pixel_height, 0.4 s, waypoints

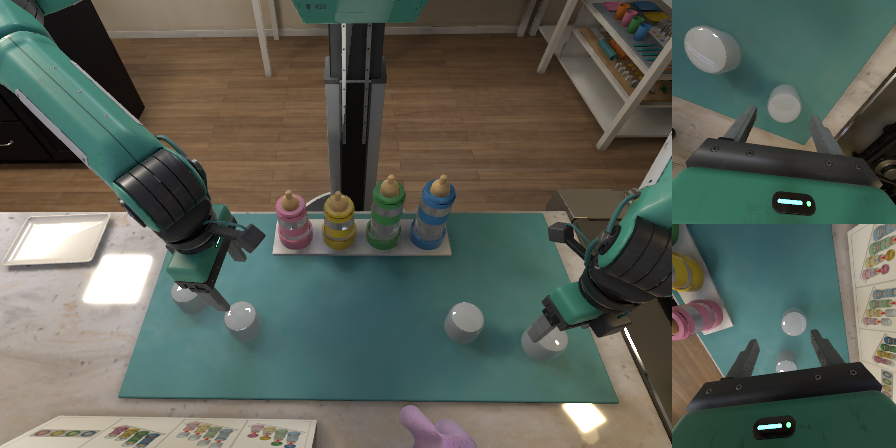R -176 514 280, 12 99 0, -15 1 -99, 76. L 343 576 223, -1 100 0, 97 1 25, 78. Base. Camera 668, -2 80 60, 100 2 0

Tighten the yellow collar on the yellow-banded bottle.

R234309086501501514500 L560326092 B500500500
